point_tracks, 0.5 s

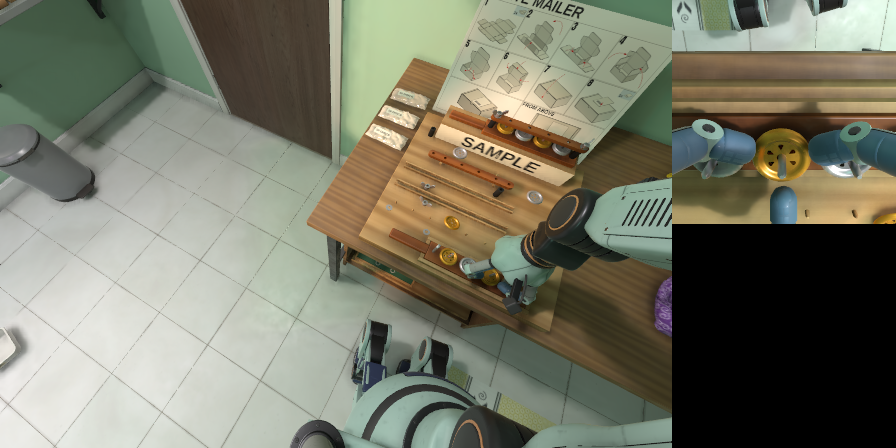R 320 106 568, 0 42 91, -51 -78 36, 37, tips 0 -28 132, 23 13 132, -22 13 132. Base. Camera 615, 0 -41 -91
0: (525.9, 256.1, 0.459)
1: (499.2, 285.8, 0.558)
2: (479.5, 262.5, 0.578)
3: (0.000, -0.028, 0.132)
4: (0.023, 0.013, 0.132)
5: (-0.022, 0.013, 0.132)
base: (0.000, 0.000, 0.000)

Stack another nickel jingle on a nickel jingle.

0: (535.1, 247.7, 0.448)
1: (507.9, 280.8, 0.546)
2: (484.3, 254.8, 0.568)
3: (0.000, -0.031, 0.132)
4: (0.026, 0.015, 0.132)
5: (-0.025, 0.015, 0.132)
base: (0.000, 0.000, 0.001)
